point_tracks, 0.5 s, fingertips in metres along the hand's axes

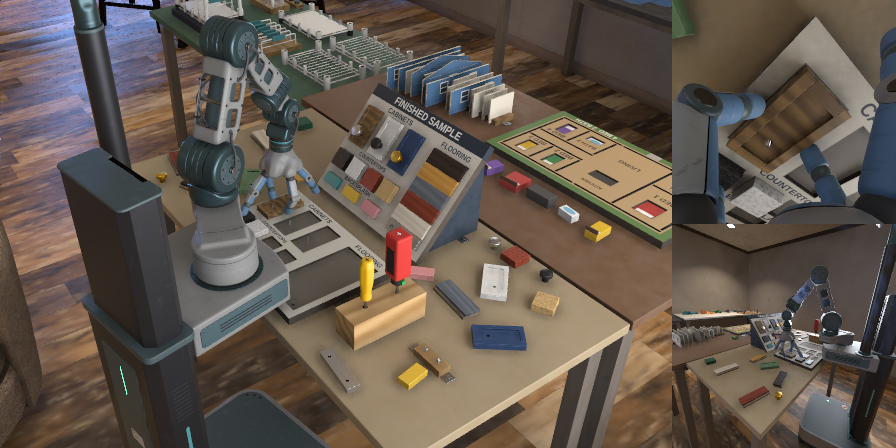R -145 -58 1982, -5 84 54, 56 47 -68, 54, tips 0 -37 157, 109 0 149, 0 37 157, -109 0 149. Base. Camera 1137, -1 -82 -58
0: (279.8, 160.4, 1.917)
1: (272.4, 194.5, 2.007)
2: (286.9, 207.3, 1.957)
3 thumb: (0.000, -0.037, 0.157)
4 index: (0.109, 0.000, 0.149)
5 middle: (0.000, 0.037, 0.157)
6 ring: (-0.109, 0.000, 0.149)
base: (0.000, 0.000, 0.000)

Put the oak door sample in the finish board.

0: (279.9, 160.8, 1.918)
1: (271.7, 194.3, 2.011)
2: (287.5, 208.3, 1.956)
3 thumb: (0.000, -0.040, 0.157)
4 index: (0.110, 0.000, 0.149)
5 middle: (0.000, 0.040, 0.157)
6 ring: (-0.110, 0.000, 0.148)
